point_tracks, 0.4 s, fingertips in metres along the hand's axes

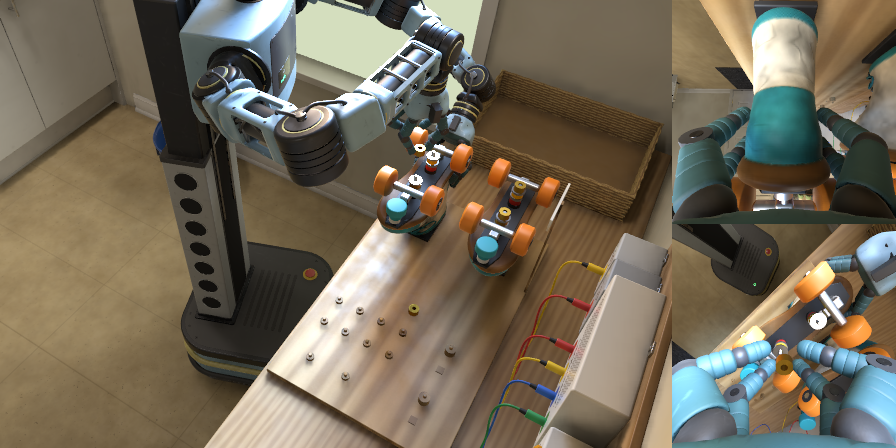R 156 -164 1219, -5 60 80, 95 -21 23, 22, tips 19 -19 109, 19 19 109, -19 17 133, -19 -16 133. L 221 -113 1390, -43 90 -4, 86 40 -32, 66, tips 19 41 131, 19 -41 131, -19 -42 131, -19 42 131. Base. Camera 1118, 2 -66 -75
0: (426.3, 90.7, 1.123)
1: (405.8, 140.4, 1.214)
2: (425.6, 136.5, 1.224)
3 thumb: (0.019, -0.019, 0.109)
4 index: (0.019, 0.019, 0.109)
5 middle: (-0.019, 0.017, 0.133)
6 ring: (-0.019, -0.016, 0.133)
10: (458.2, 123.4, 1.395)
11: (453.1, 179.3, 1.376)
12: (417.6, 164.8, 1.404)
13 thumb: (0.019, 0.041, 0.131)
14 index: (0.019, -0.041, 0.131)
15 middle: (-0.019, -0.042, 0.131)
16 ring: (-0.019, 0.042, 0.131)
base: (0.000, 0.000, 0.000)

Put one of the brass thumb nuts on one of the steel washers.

0: (441.9, 87.0, 1.186)
1: (421.6, 135.9, 1.274)
2: (438.6, 129.8, 1.288)
5 middle: (-0.019, 0.011, 0.132)
6 ring: (-0.019, -0.011, 0.132)
10: (458.3, 123.2, 1.396)
11: (450.2, 177.8, 1.379)
12: (420.6, 165.8, 1.403)
13 thumb: (0.019, 0.013, 0.125)
14 index: (0.020, 0.002, 0.118)
15 middle: (-0.018, 0.001, 0.118)
16 ring: (-0.017, 0.000, 0.119)
